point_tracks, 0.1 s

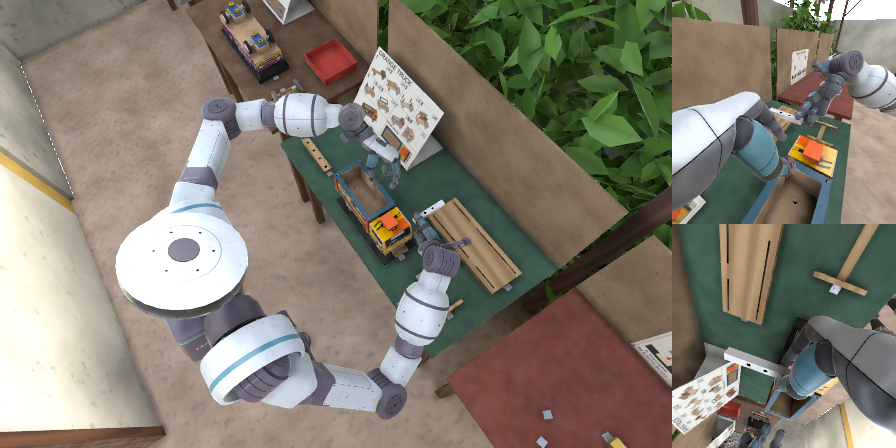R 283 -11 1480, -28 -80 54, 13 52 84, 3, tips 22 41 153, 24 71 155, 9 56 78. L 167 -142 1487, 5 86 51, -95 -11 28, 20, tips 22 -30 153, 23 -86 155, 9 -54 93. Base. Camera 1574, -9 -41 -91
0: (430.9, 248.6, 1.416)
1: (417.1, 218.0, 1.470)
2: (416.9, 221.4, 1.489)
3: (0.022, 0.041, 0.153)
4: (0.024, 0.071, 0.155)
5: (0.009, 0.056, 0.078)
10: (383.7, 149.3, 1.425)
11: (377.6, 181.6, 1.492)
12: (389.0, 182.6, 1.481)
13: (0.022, -0.030, 0.153)
14: (0.023, -0.086, 0.155)
15: (0.009, -0.054, 0.093)
base: (0.000, 0.000, 0.000)

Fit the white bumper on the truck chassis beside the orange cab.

0: (425.1, 264.0, 1.408)
1: (411.4, 232.6, 1.463)
2: (411.2, 235.6, 1.480)
3: (0.024, 0.054, 0.149)
4: (0.026, 0.057, 0.150)
10: (368.5, 151.3, 1.448)
11: (364.2, 185.6, 1.495)
12: (375.8, 185.3, 1.489)
